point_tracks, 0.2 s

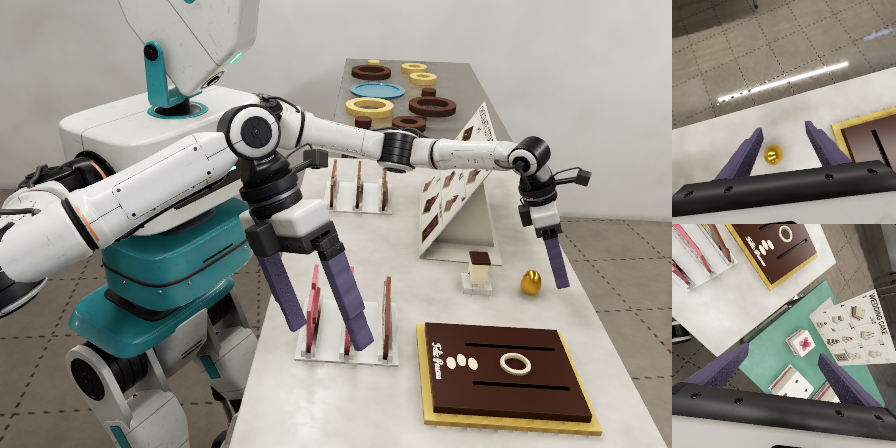R -12 129 750, 34 90 27, 60 2 -80, 128. L 456 94 1228, 36 86 37, -20 46 -87, 78. Base. Camera 736, 2 -88 -47
0: (290.9, 240.8, 0.717)
1: (293.1, 318.3, 0.809)
2: (363.1, 336.8, 0.690)
10: (545.0, 218.7, 1.183)
11: (561.5, 282.2, 1.185)
12: (555.5, 257.2, 1.270)
base: (0.000, 0.000, 0.000)

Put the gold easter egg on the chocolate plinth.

0: (290.7, 240.6, 0.717)
1: (292.9, 318.1, 0.809)
2: (362.9, 336.5, 0.690)
10: (537.1, 214.7, 1.180)
11: (555.7, 277.4, 1.185)
12: (545.5, 252.3, 1.271)
